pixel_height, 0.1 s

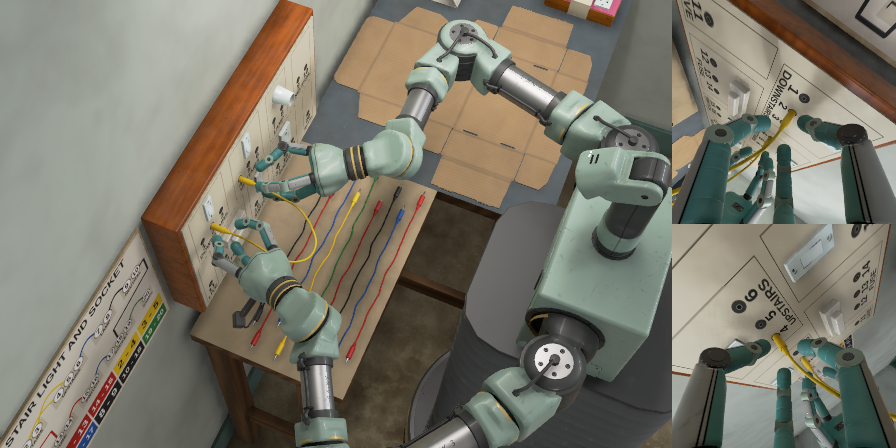R -128 1307 826, -97 20 -10, 16 32 -93, 36, tips 0 -26 146, 23 13 146, -22 13 146. L -179 1306 708, -59 26 77, -78 -43 -45, 36, tips 0 26 147, 22 -13 147, -22 -13 146. Base. Camera 1660, 0 87 49, 100 0 0

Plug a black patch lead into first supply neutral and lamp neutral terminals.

R274173368500501499499t500501500i500500500m500500500 L236242370500500500501t500500500i500500500m500500500 B500500500
